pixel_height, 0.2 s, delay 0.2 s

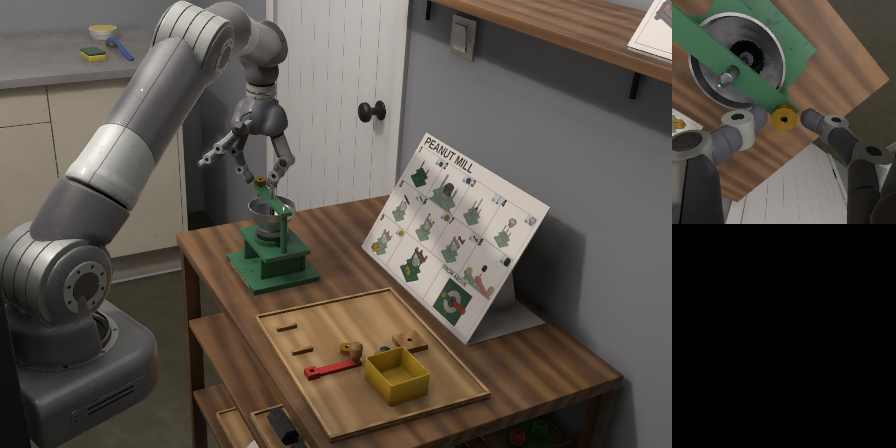R -138 657 1528, -2 100 1, -91 -2 41, 32, tips 0 -29 176, 30 124 157, 0 27 178, -30 125 157. Camera 855, 2 45 89, 100 -4 0

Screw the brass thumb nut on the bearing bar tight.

R260175198500411500491t500504500i500500500m500495500r500500500
